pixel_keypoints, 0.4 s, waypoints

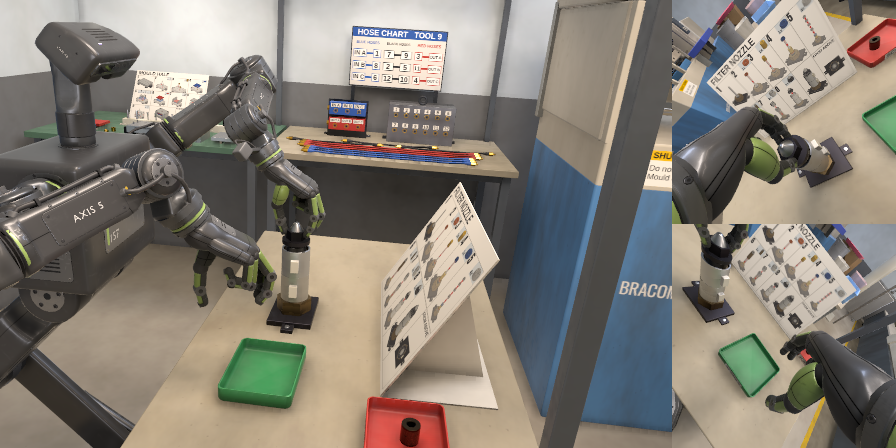R -159 110 818, -6 94 35, 95 -5 30, 69, tips 15 5 124, 24 89 126, 6 88 125, -10 41 66, -21 39 60. L -79 10 1064, -6 93 35, -99 -8 6, 28, tips 16 -25 124, 24 -68 125, 6 -68 125, -10 -43 56, -22 -42 51. Base. Camera 572, 6 -94 -35

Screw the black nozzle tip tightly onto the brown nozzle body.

R395496499365610498426602500t500500500i500500500m500500500r500500500l500500500 L461420500455503509464511490t502462484i497522492m500517493r500500500l501502501 B499500500
